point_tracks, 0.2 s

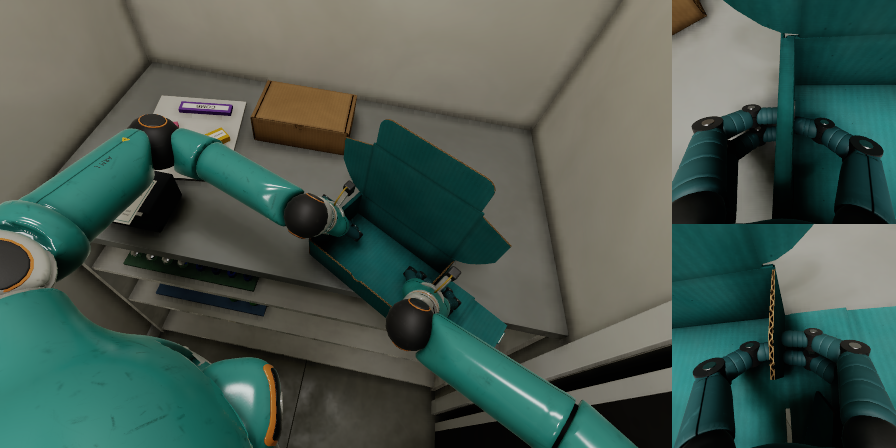R 202 127 716, 40 -8 91, 73 63 -27, 0, tips 0 -11 129, 12 5 130, -12 5 131. L 15 -12 790, 27 0 96, 73 65 -21, 5, tips 0 17 129, 12 -7 128, -12 -4 131. Base. Camera 667, 7 -55 -83
0: (423.1, 301.1, 0.606)
1: (429.1, 281.5, 0.718)
2: (436.9, 288.1, 0.713)
3: (0.000, -0.011, 0.129)
4: (0.012, 0.005, 0.130)
5: (-0.012, 0.005, 0.131)
10: (326.0, 216.5, 0.675)
11: (345.8, 221.3, 0.788)
12: (337.7, 214.1, 0.793)
13: (0.000, 0.017, 0.129)
14: (0.012, -0.007, 0.128)
15: (-0.012, -0.004, 0.131)
base: (0.000, 0.000, 0.000)

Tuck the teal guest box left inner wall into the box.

0: (423.3, 301.5, 0.607)
1: (428.7, 281.1, 0.720)
2: (437.4, 288.5, 0.714)
3: (0.000, -0.013, 0.129)
4: (0.012, 0.008, 0.130)
5: (-0.012, 0.008, 0.131)
10: (327.7, 215.9, 0.673)
11: (344.8, 220.7, 0.788)
12: (338.3, 215.0, 0.792)
13: (0.000, 0.007, 0.124)
14: (0.012, -0.006, 0.127)
15: (-0.012, 0.008, 0.125)
